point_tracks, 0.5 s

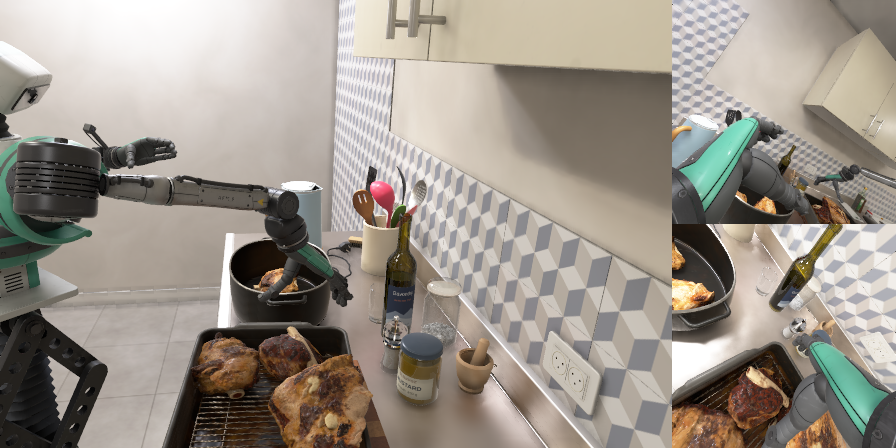R -69 153 952, -23 95 20, 82 8 56, 96, tips 15 -35 107, 21 130 107, 4 129 109, -12 128 107, -31 124 84. L -506 -189 1345, 58 35 -73, -77 54 -35, 96, tips 15 12 123, 21 -106 124, 4 -106 125, -13 -107 122, -28 -104 102. Camera 664, 4 -95 -32
0: (313.3, 243.9, 0.927)
1: (272.3, 302.9, 0.919)
2: (324.4, 302.5, 0.984)
3: (0.015, -0.035, 0.107)
4: (0.021, 0.130, 0.107)
5: (0.004, 0.129, 0.109)
6: (-0.012, 0.128, 0.107)
7: (-0.031, 0.124, 0.084)
10: (136.4, 143.1, 1.433)
11: (129.7, 164.1, 1.325)
12: (167.9, 143.1, 1.365)
13: (0.015, 0.012, 0.123)
14: (0.021, -0.106, 0.124)
15: (0.004, -0.106, 0.125)
16: (-0.013, -0.107, 0.122)
17: (-0.028, -0.104, 0.102)

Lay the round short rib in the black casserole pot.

0: (306.4, 252.6, 0.924)
1: (270.8, 315.4, 0.915)
2: (320.2, 307.5, 0.989)
3: (0.015, -0.028, 0.113)
4: (0.021, 0.120, 0.116)
5: (0.004, 0.118, 0.119)
6: (-0.012, 0.119, 0.113)
7: (-0.028, 0.115, 0.094)
